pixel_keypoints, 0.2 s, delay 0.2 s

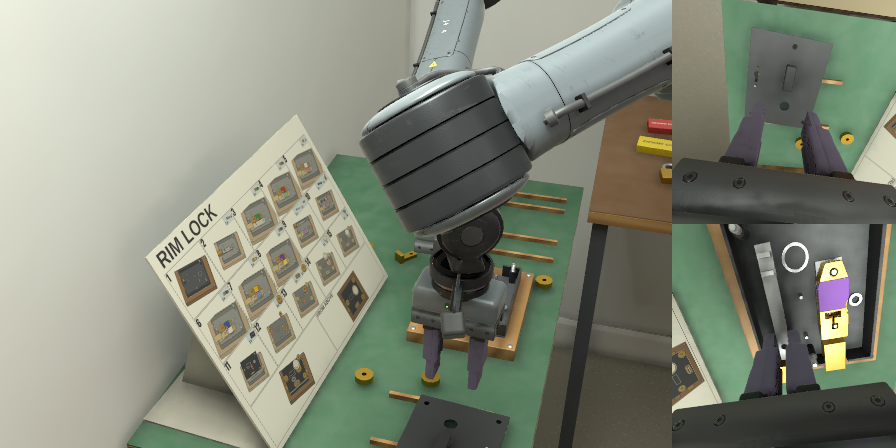R 164 98 1317, 2 86 51, 95 14 -28, 11. L 138 170 1054, 1 85 52, -93 -19 33, 40. Base. Camera 826, -2 -86 -52

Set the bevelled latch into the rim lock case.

R614497502604599500617603503 L622590500 B500500500
